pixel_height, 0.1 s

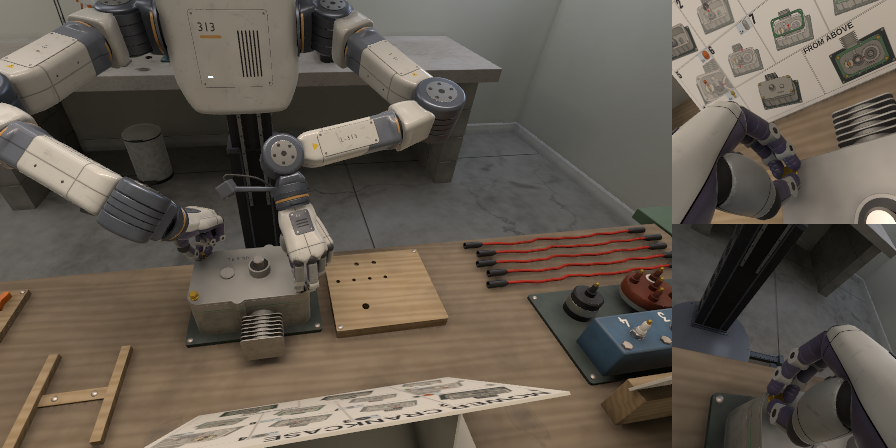R -250 488 498, 1 100 5, 25 -5 97, 2, tips 16 39 123, 23 55 124, 5 56 123, -9 40 61, -21 40 55. L -50 488 429, 2 100 -5, -43 5 90, 0, tips 16 -41 123, 23 -56 124, 6 -56 124, -10 -40 61, -21 -40 55. Base. Camera 604, 2 63 77, 100 -3 0

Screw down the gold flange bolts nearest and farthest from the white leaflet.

R200253112500541500498t500505499i500499499m500499500r500500497l500500498 L301283112501541499499t500496499i500501499m500500500r500500497l500501499 B500500500
